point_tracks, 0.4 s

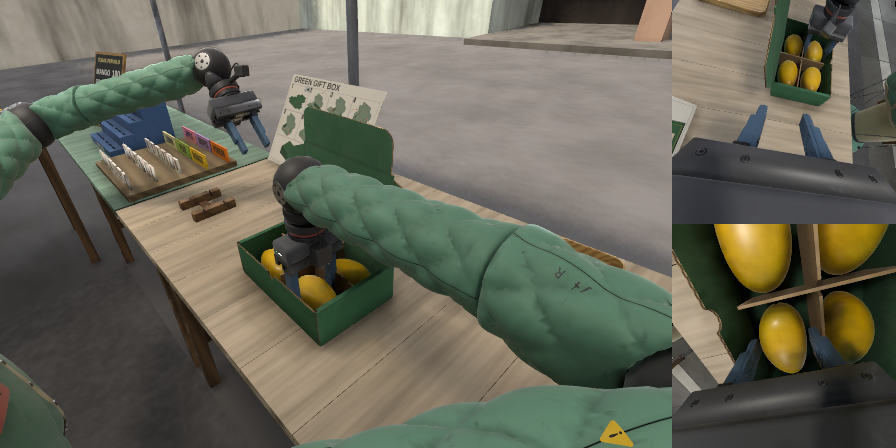R -41 116 689, 5 84 53, 77 -37 52, 67. L -185 -180 858, 49 87 -9, -76 38 -52, 46. Base. Camera 513, -5 -84 -53
0: (306.4, 231.9, 0.625)
1: (292.7, 298.1, 0.667)
2: (331.1, 276.1, 0.712)
10: (228.5, 99.3, 0.869)
11: (240.3, 147.6, 0.841)
12: (265.9, 139.7, 0.876)
base: (0.000, 0.000, 0.000)

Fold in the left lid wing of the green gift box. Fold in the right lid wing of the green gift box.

0: (305.6, 225.7, 0.619)
1: (289.8, 294.1, 0.658)
2: (332.5, 269.9, 0.708)
10: (228.5, 99.3, 0.869)
11: (240.3, 147.7, 0.841)
12: (265.9, 139.7, 0.876)
